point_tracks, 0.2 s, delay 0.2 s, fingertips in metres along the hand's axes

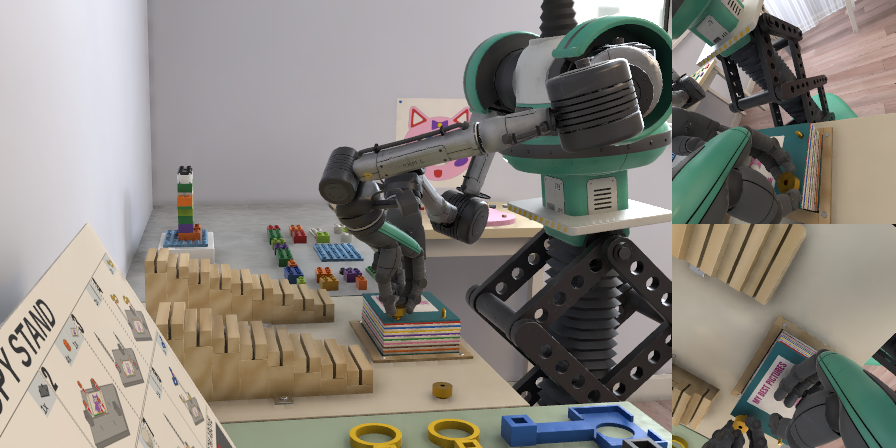R 95 84 1244, 1 51 -86, -7 86 51, 14, tips 15 32 124, 21 61 125, 4 61 125, -13 62 121, -28 64 110. L 89 118 1150, -2 98 17, -72 10 -68, 16, tips 17 -32 124, 24 -62 124, 5 -63 125, -10 -43 56, -22 -42 51. Base. Camera 391, 1 -98 -17
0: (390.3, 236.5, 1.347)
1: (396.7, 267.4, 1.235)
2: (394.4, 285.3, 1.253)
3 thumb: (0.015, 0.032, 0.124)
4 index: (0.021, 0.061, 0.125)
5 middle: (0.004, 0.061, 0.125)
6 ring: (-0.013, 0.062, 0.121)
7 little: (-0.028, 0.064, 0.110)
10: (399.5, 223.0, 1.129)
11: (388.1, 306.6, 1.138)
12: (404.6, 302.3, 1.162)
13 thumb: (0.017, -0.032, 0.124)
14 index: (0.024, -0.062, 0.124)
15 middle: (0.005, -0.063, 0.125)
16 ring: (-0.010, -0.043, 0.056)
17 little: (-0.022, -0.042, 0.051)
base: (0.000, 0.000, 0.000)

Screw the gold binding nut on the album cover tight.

0: (390.3, 239.7, 1.349)
1: (397.0, 269.1, 1.236)
2: (394.4, 289.1, 1.255)
3 thumb: (0.015, 0.033, 0.124)
4 index: (0.021, 0.062, 0.125)
5 middle: (0.004, 0.068, 0.126)
10: (399.2, 222.6, 1.130)
11: (389.2, 303.8, 1.151)
12: (403.7, 304.4, 1.149)
13 thumb: (0.017, -0.059, 0.112)
14 index: (0.022, -0.052, 0.121)
15 middle: (0.005, -0.052, 0.120)
16 ring: (-0.010, -0.043, 0.055)
